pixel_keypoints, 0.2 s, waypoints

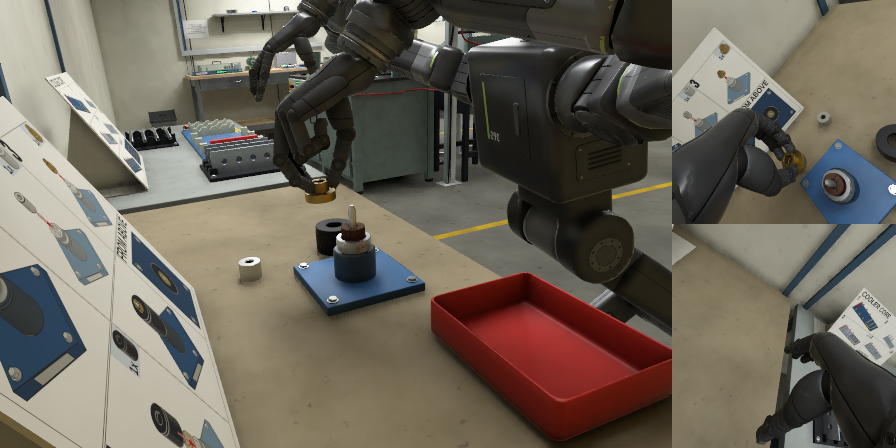R -86 -246 923, 7 94 35, -98 12 -14, 96, tips 15 -12 123, 21 106 124, 4 106 125, -13 107 122, -28 104 102. L -20 -53 570, 7 93 35, 100 -9 4, 13, tips 15 -31 124, 24 -60 125, 6 -59 125, -10 -42 57, -22 -41 52. Camera 295, -7 -94 -34

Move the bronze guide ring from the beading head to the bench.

R447199500 L423361468445520470426523470t501484495i498509497m500508497r500500500l500500500
